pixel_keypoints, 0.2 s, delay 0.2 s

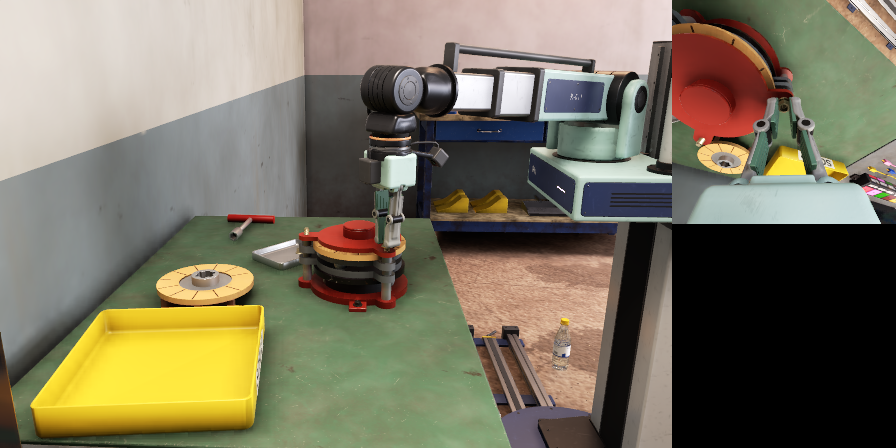R 82 19 926, 0 96 29, 50 25 -83, 12. Base. Camera 401, 0 -96 -28

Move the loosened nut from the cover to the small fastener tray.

R552399498547508493554513504 B500500500
